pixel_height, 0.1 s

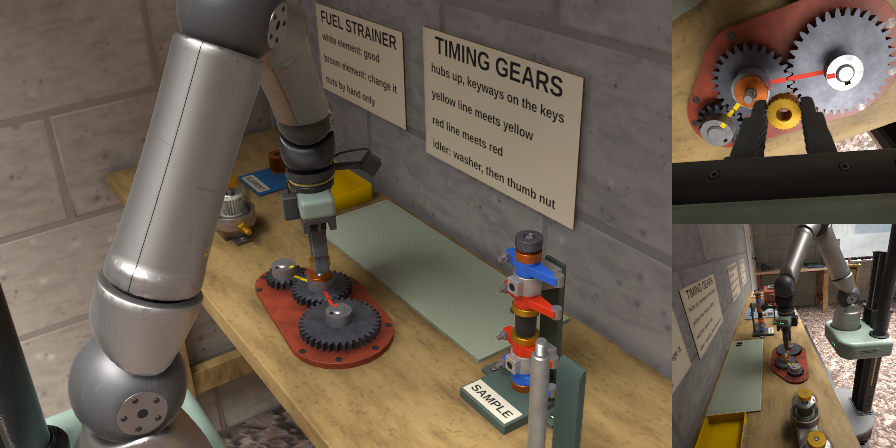R -73 610 1031, 0 100 -1, 17 -1 -99, 29. Camera 701, -4 47 88, 100 8 0

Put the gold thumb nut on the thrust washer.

R315249088501479500490
